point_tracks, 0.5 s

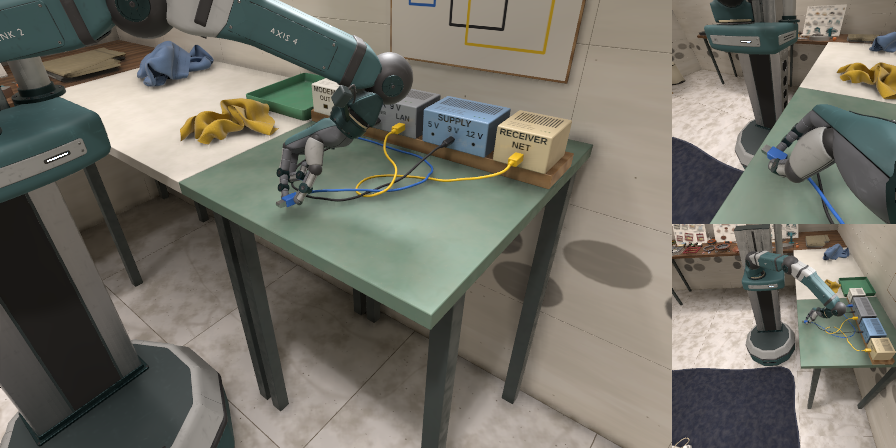R -73 -48 747, -27 96 -2, -77 -21 60, 5, tips 15 31 124, 16 59 125, 6 44 67. Base. Camera 417, -7 -82 -56
0: (310.5, 123.5, 0.748)
1: (296.4, 194.9, 0.739)
2: (285.3, 192.3, 0.754)
3: (0.015, 0.031, 0.124)
4: (0.016, 0.059, 0.125)
5: (0.006, 0.044, 0.067)
base: (0.000, 0.000, 0.000)

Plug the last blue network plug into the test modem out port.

0: (320.5, 113.8, 0.760)
1: (300.5, 180.3, 0.735)
2: (298.1, 181.9, 0.754)
3: (0.017, 0.042, 0.121)
4: (0.017, 0.049, 0.122)
5: (0.006, 0.045, 0.064)
